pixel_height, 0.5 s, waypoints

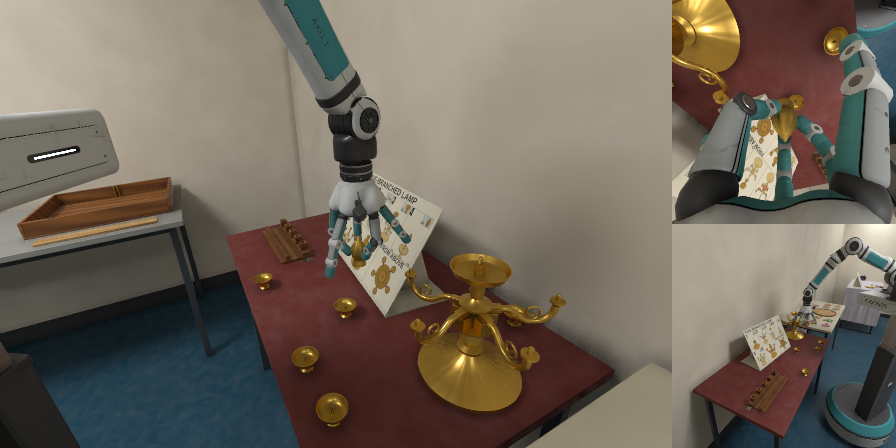R 26 307 573, 0 100 1, -57 -1 82, 24, tips 0 -19 146, 90 -30 145, 12 17 146, -12 17 146, -100 -32 140. Base. Camera 544, -3 40 92, 100 7 0

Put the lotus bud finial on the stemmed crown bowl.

R422225306500419499485t500525484i500500500m486481486r513480486l500500500 B500500500
